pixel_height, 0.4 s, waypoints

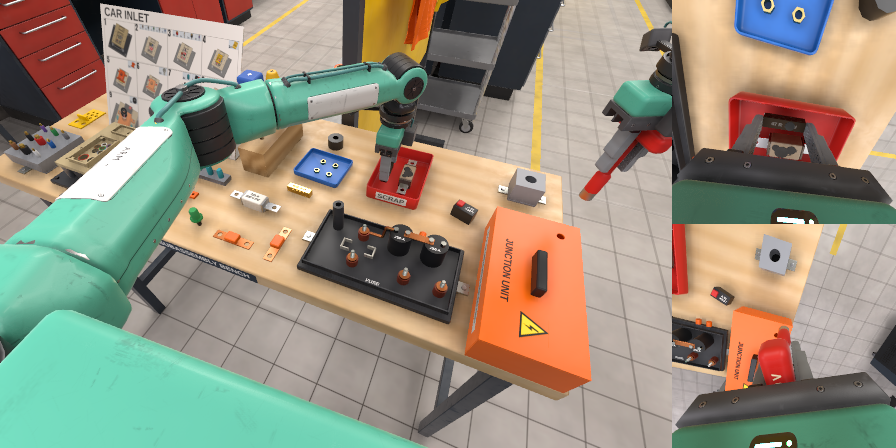R 430 328 394, 0 100 0, 100 0 5, 21. L 121 500 589, 0 100 0, 37 0 93, 59. Base. Camera 543, 0 77 64, 100 0 0

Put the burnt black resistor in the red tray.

R614161216500499500479 L387170029499500501490 B500500500
